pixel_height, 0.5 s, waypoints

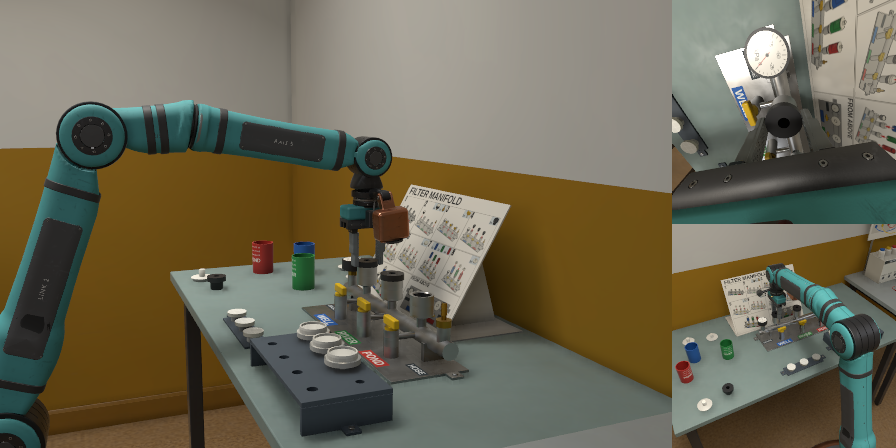R 67 314 1438, 0 100 0, 93 0 36, 46. Camera 439, 0 16 99, 100 0 0

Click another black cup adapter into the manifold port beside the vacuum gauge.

R366268105500500500492
